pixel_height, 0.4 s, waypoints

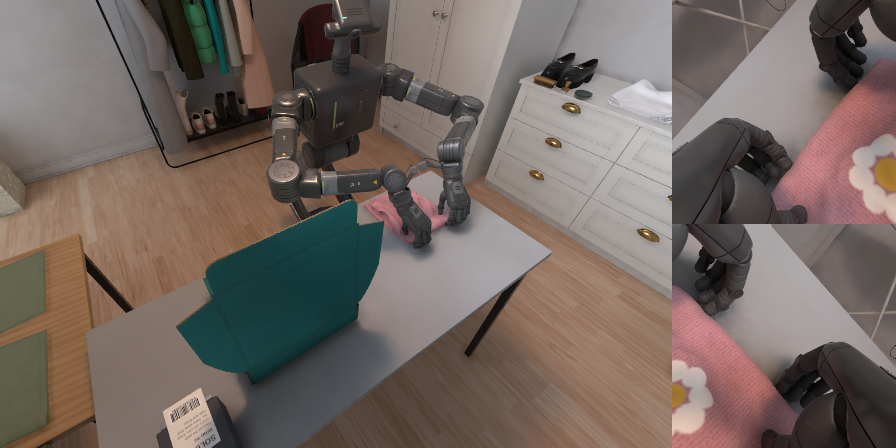R 237 762 702, -3 100 7, 78 7 -62, 37, tips 15 21 124, 21 73 125, 4 72 125, -13 73 121, -28 75 109. L 357 762 787, -6 100 6, -27 -7 96, 36, tips 15 -21 124, 21 -72 125, 4 -73 125, -12 -73 121, -28 -75 109. Base. Camera 782, -1 71 71, 100 1 0

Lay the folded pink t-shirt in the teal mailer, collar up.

R412235018500500500501t500500500i500500500m500500500r500500500l500500500 L443217017500500500501t499500501m500500500r500500500l500500500
